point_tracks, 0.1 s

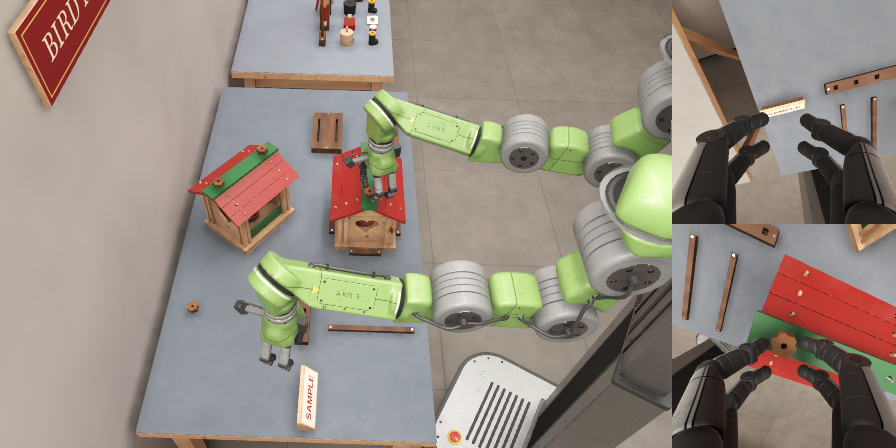R 103 -89 1381, -1 62 78, -37 -73 58, 32, tips 18 -24 146, 18 24 146, -18 24 146, -18 -23 146. L -101 248 1084, -2 62 78, 31 -74 60, 34, tips 18 25 146, 18 -25 147, -18 -25 147, -18 25 147. Base. Camera 1254, 1 -62 -78
0: (378.8, 154.1, 1.287)
1: (379.6, 195.3, 1.366)
2: (371.1, 181.0, 1.396)
3: (0.018, -0.024, 0.146)
4: (0.018, 0.024, 0.146)
5: (-0.018, 0.024, 0.146)
6: (-0.018, -0.023, 0.146)
10: (280.6, 317.6, 0.990)
11: (289.2, 335.2, 1.100)
12: (279.4, 358.9, 1.068)
13: (0.018, 0.025, 0.146)
14: (0.018, -0.025, 0.147)
15: (-0.018, -0.025, 0.147)
16: (-0.018, 0.025, 0.147)
base: (0.000, 0.000, 0.000)

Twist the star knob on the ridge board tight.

0: (378.9, 154.1, 1.287)
1: (379.6, 195.2, 1.366)
2: (371.3, 181.2, 1.396)
3: (0.018, -0.023, 0.146)
4: (0.018, 0.023, 0.146)
5: (-0.018, 0.023, 0.146)
10: (280.7, 317.7, 0.990)
11: (289.3, 335.2, 1.100)
12: (279.4, 359.1, 1.068)
